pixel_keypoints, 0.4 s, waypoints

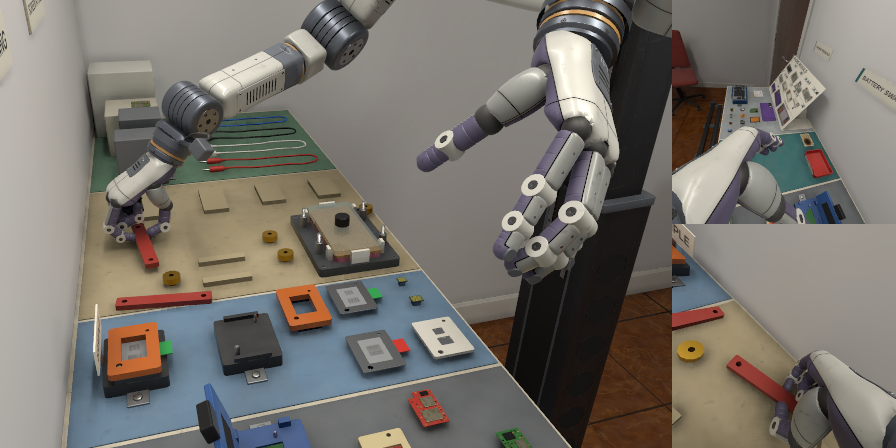R -309 26 963, -2 89 46, -88 20 -43, 7, tips 18 31 107, 18 61 108, 6 44 64, -10 40 57, -21 41 52. L 92 -18 420, -71 67 19, -32 -55 77, 96, tips 15 12 123, 21 -106 124, 4 -106 125, -13 -107 122, -28 -104 102. Base. Camera 480, 3 -89 -46

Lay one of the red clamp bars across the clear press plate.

R300375475316483475303486477t501511494i502488493m500500499r499501499l500500499 L768275500 B500500500
